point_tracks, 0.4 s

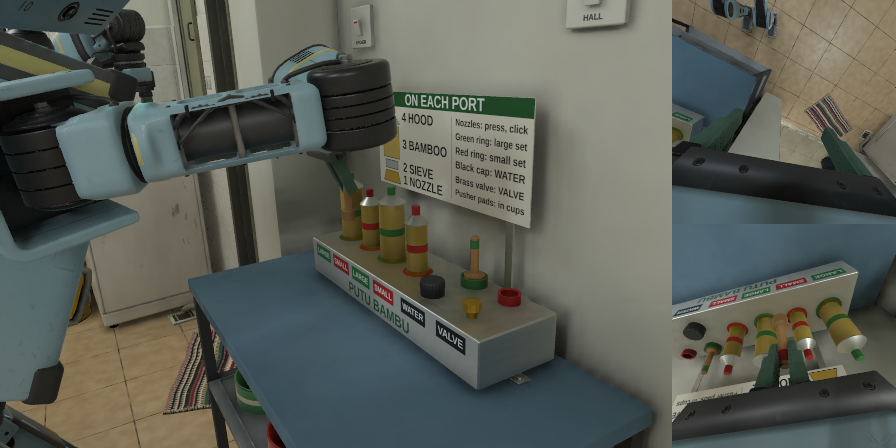R 22 -72 986, 44 78 45, -45 -24 86, 13. L -441 -224 1187, 7 95 31, -66 -19 73, 110. Base. Camera 463, -7 -95 -30
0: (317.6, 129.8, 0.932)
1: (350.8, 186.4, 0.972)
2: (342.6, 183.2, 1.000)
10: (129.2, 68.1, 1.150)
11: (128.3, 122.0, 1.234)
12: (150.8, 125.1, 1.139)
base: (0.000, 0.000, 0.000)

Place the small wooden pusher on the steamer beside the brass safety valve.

0: (364.3, 115.8, 0.831)
1: (397.1, 179.1, 0.876)
2: (390.6, 177.1, 0.893)
10: (129.3, 68.2, 1.150)
11: (128.4, 122.1, 1.234)
12: (150.8, 125.2, 1.139)
